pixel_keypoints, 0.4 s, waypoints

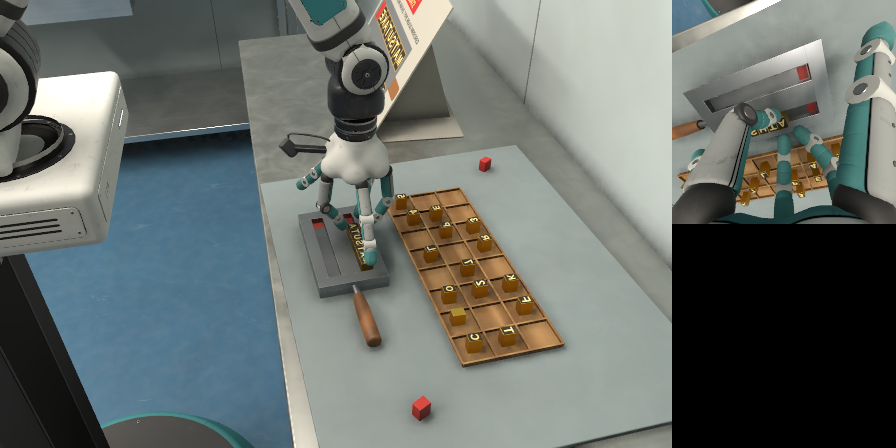R 28 -10 986, 0 80 60, 87 -29 39, 24, tips 0 -20 147, 109 -35 133, 11 16 146, -12 17 147, -107 -35 134. Base. Camera 656, -4 -79 -61

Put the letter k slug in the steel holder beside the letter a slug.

R543383471525494472553480474t500500500i503499497m500500500r500500500l495499496 B500500500
